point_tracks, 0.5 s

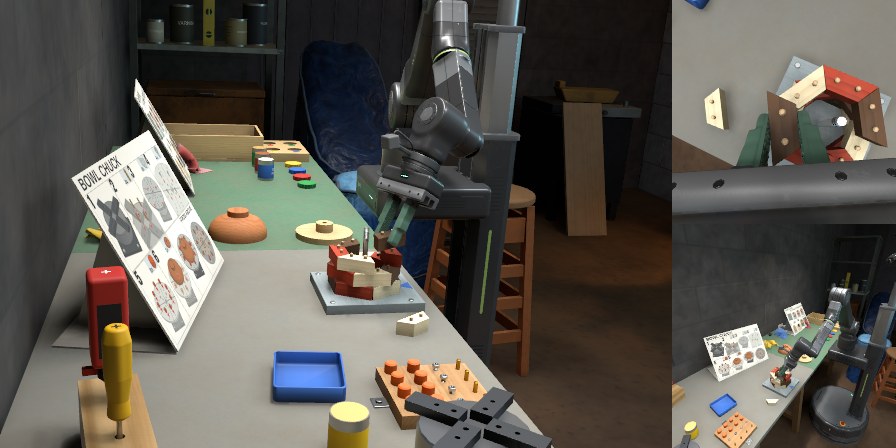R 91 21 1348, -42 90 -8, -65 -24 72, 25. Base. Camera 527, 5 -96 -28
0: (414.4, 173.7, 1.358)
1: (395.4, 237.8, 1.332)
2: (377.5, 231.4, 1.364)
base: (0.000, 0.000, 0.000)

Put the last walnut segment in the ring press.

0: (412.1, 186.3, 1.367)
1: (388.4, 248.4, 1.350)
2: (380.5, 245.5, 1.364)
